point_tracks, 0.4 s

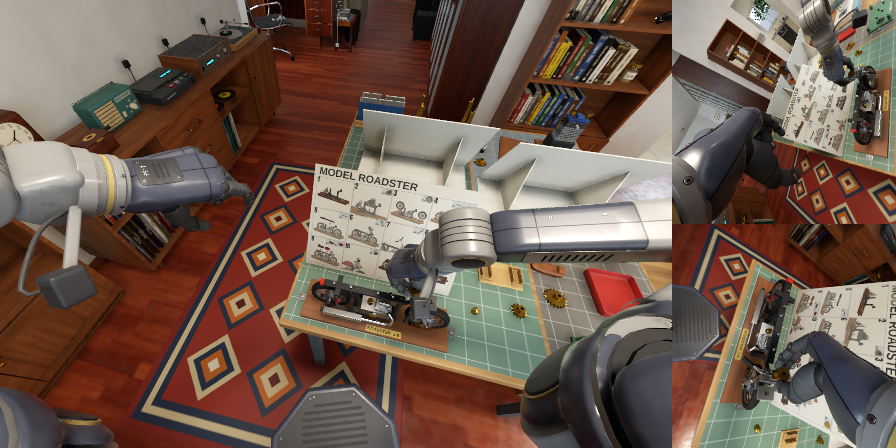R 164 140 553, 41 64 65, -73 -20 65, 14, tips 10 32 124, 24 58 124, 7 64 125, -10 42 56, -22 42 51. L -164 -17 391, 4 28 96, -86 50 -11, 38, tips 15 -11 124, 15 -83 125, 6 -44 74, -10 -40 66, -22 -39 59. Base. Head -5 52. Camera 709, 1 -62 -79
0: (399.3, 258.2, 0.475)
1: (420.9, 292.6, 0.542)
2: (406.0, 286.7, 0.564)
3: (0.010, 0.032, 0.124)
4: (0.024, 0.058, 0.124)
5: (0.007, 0.064, 0.125)
6: (-0.010, 0.042, 0.056)
7: (-0.022, 0.042, 0.051)
10: (173.9, 174.0, 0.276)
11: (207.1, 221.0, 0.388)
12: (242.2, 201.8, 0.394)
13: (0.015, -0.011, 0.124)
14: (0.015, -0.083, 0.125)
15: (0.006, -0.044, 0.074)
16: (-0.010, -0.040, 0.066)
17: (-0.022, -0.039, 0.059)
base: (0.000, 0.000, 0.000)
head: (-0.093, 0.914)

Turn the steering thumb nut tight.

0: (398.8, 256.8, 0.476)
1: (417.3, 290.7, 0.547)
2: (409.2, 285.8, 0.562)
3: (0.025, 0.061, 0.111)
4: (0.021, 0.048, 0.120)
5: (0.005, 0.047, 0.117)
7: (-0.021, 0.041, 0.051)
10: (174.2, 173.3, 0.277)
11: (207.2, 220.7, 0.389)
12: (242.5, 201.4, 0.395)
13: (0.015, -0.010, 0.124)
17: (-0.021, -0.039, 0.059)
